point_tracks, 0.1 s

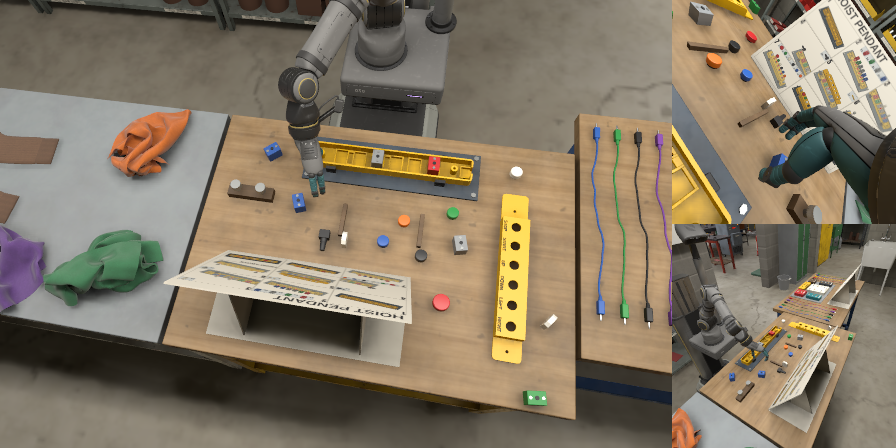R -41 -104 1074, 6 37 93, 9 92 -37, 55, tips 13 6 104, 20 73 105, 5 73 105. Base. Camera 1035, -7 -38 -92
0: (311.2, 149.0, 0.962)
1: (315.6, 161.9, 1.088)
2: (318.0, 191.6, 1.060)
3: (0.013, 0.006, 0.104)
4: (0.020, 0.073, 0.105)
5: (0.005, 0.073, 0.105)
base: (0.000, 0.000, 0.000)

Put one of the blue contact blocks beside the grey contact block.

0: (288.7, 166.4, 0.980)
1: (294.5, 178.0, 1.105)
2: (299.4, 207.1, 1.076)
5: (0.005, 0.074, 0.105)
